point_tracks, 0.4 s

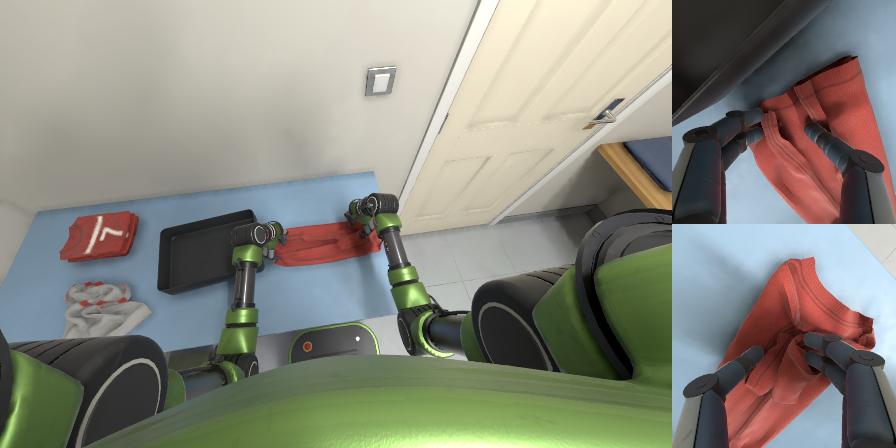R 85 16 944, 1 50 87, 75 57 -34, 44, tips 0 -31 145, 12 30 146, -12 30 146. L -213 95 919, 0 50 86, 45 -77 45, 45, tips 0 31 146, 12 -31 147, -12 -30 147. Base. Head -8 62. Camera 1703, 0 -47 -88
0: (359.5, 210.2, 0.840)
1: (350.7, 222.4, 0.955)
2: (363.7, 232.0, 0.933)
3: (0.000, -0.031, 0.145)
4: (0.012, 0.030, 0.146)
5: (-0.012, 0.030, 0.146)
10: (270.9, 233.3, 0.816)
11: (282.8, 241.3, 0.934)
12: (273.3, 255.4, 0.905)
13: (0.000, 0.031, 0.146)
14: (0.012, -0.031, 0.147)
15: (-0.012, -0.030, 0.147)
base: (0.000, 0.000, 0.000)
head: (-0.141, 1.083)

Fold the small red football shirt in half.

0: (358.9, 207.9, 0.844)
1: (350.2, 220.2, 0.959)
2: (363.1, 229.8, 0.937)
3: (0.000, -0.032, 0.145)
5: (-0.012, 0.030, 0.147)
10: (270.6, 229.9, 0.821)
11: (282.5, 238.2, 0.939)
12: (273.0, 252.2, 0.910)
14: (0.012, -0.031, 0.146)
